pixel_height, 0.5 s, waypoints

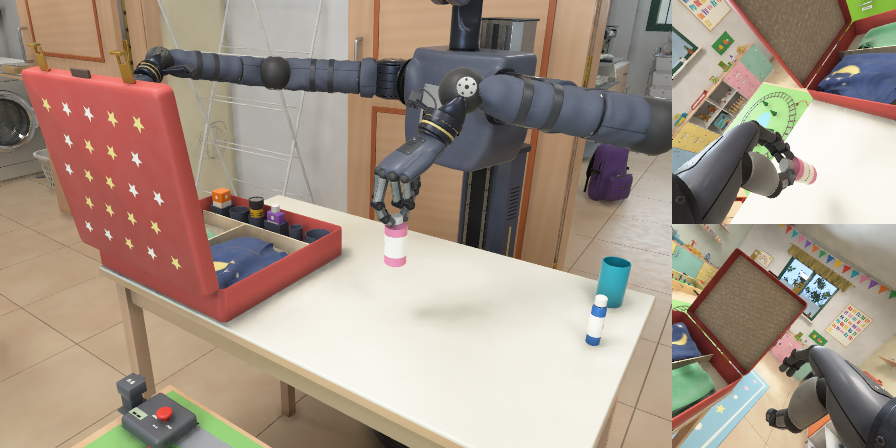R -481 271 1262, -12 87 -48, -22 -49 -84, 57, tips 15 11 125, 23 82 125, 7 83 125, -10 41 66, -21 39 59. L 99 334 839, 0 100 0, 89 0 46, 13, tips 15 -33 124, 24 -59 125, 6 -63 125, -10 -43 56, -22 -42 51. Base. Camera 533, 0 38 92, 100 0 0

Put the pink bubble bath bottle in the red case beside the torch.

R128122262500500500501t500500500i500500500m500500500r500500500l500500500 L326178207500518500487t501485495i498507497m500508497r500500500l501500500 B500500500
